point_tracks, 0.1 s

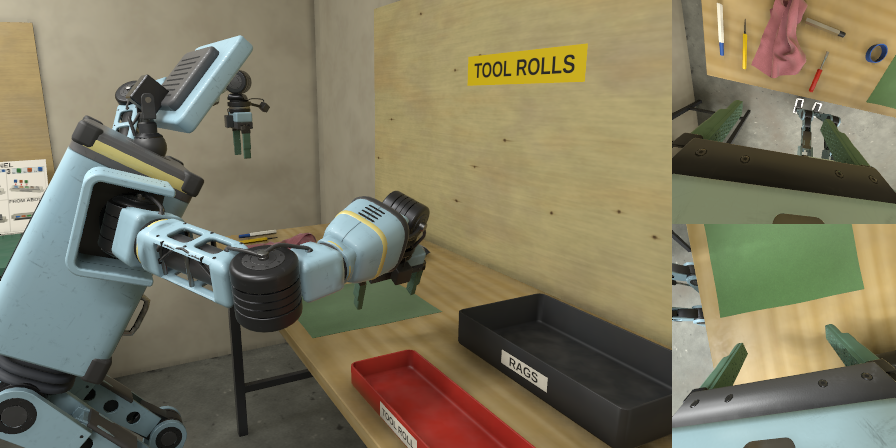R 99 142 1081, -9 75 65, 91 -20 36, 110. L -284 -217 1634, 2 97 24, 39 21 -90, 110. Base. Camera 501, -2 -97 -24
0: (394.1, 250.7, 1.003)
1: (355.3, 301.7, 1.058)
2: (412.3, 286.0, 1.105)
10: (238.9, 111.4, 1.605)
11: (246.7, 153.7, 1.575)
12: (236.6, 149.8, 1.692)
base: (0.000, 0.000, 0.000)

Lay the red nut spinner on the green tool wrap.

0: (392.6, 252.0, 0.997)
1: (350.7, 301.6, 1.050)
2: (408.7, 289.2, 1.097)
